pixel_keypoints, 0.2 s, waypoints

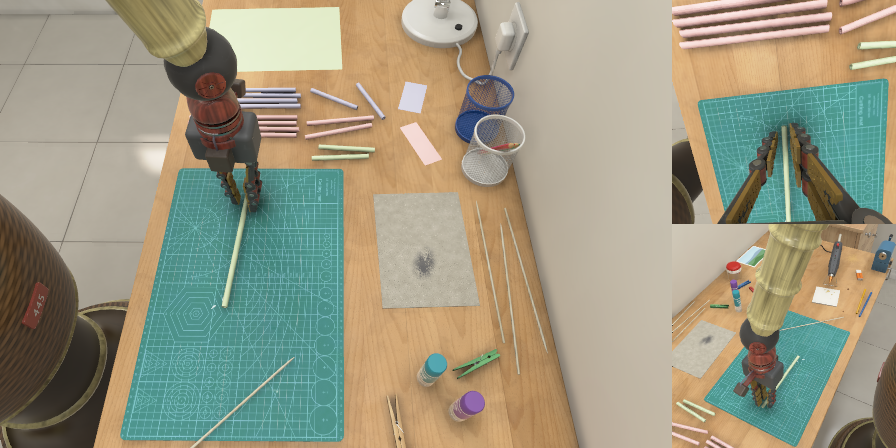R -156 -50 773, 0 49 87, 100 7 -4, 20. Camera 1421, 0 -50 -87

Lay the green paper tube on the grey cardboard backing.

R393390504396455503419457503
